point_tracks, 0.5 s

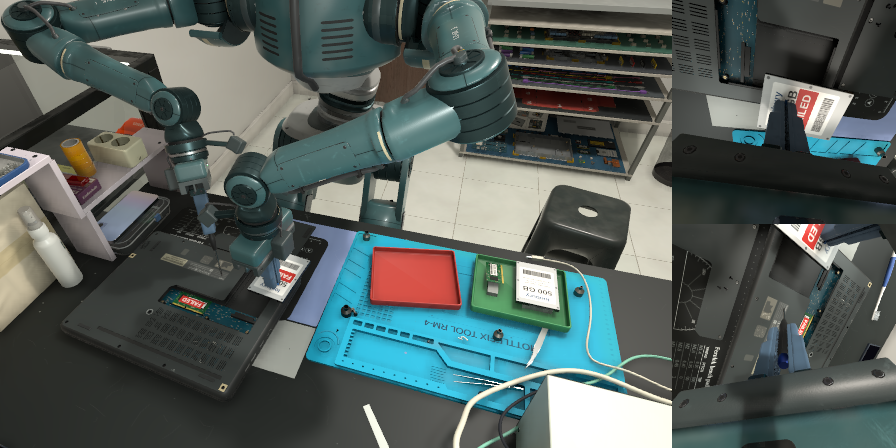R -229 3 760, 16 94 30, 25 26 -93, 10. L -109 93 723, 4 74 68, 42 -62 66, 2. Base. Camera 625, -3 -74 -67
0: (189.5, 158.8, 0.724)
1: (207.7, 222.5, 0.774)
2: (207.1, 226.9, 0.746)
10: (260.3, 226.3, 0.642)
11: (274.5, 273.1, 0.731)
12: (267.8, 282.2, 0.716)
base: (0.000, 0.000, 0.000)

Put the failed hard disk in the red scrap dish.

0: (164.0, 152.9, 0.714)
1: (183.8, 218.2, 0.761)
2: (182.9, 221.2, 0.742)
10: (338.5, 213.1, 0.657)
11: (345.2, 264.0, 0.740)
12: (334.3, 266.9, 0.735)
